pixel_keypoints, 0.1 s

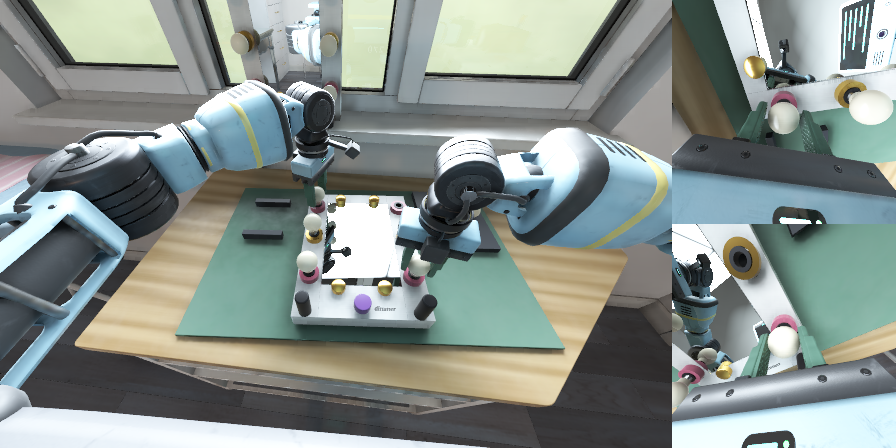R 156 80 424, 0 68 73, 95 22 -20, 39. L -48 -72 562, 0 67 74, -42 67 -61, 47. Base. Camera 458, 0 -67 -74

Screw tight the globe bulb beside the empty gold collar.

R602497500569550515594575484 L477390500480469496480443504 B500500500
